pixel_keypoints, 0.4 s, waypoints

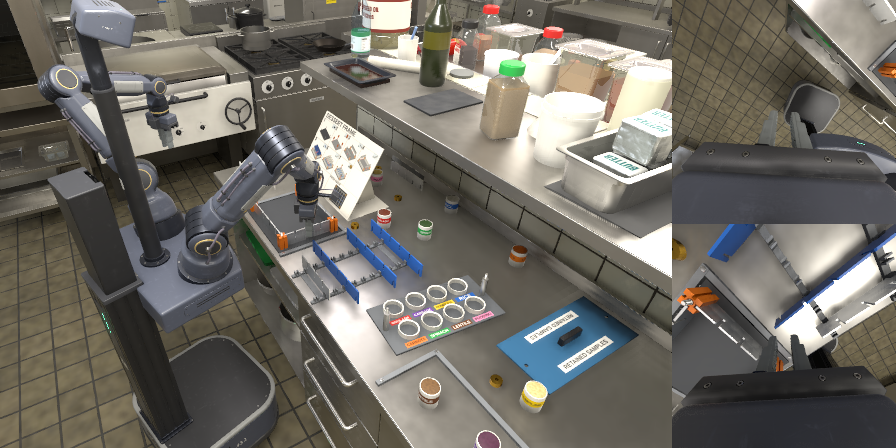R -86 22 1503, 1 81 59, -7 59 -80, 19. L -631 -300 1707, 1 81 59, 88 27 -39, 18. Base. Camera 1009, 0 -81 -59

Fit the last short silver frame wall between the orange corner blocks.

R475483458479524459472535461 L325334500 B500500499
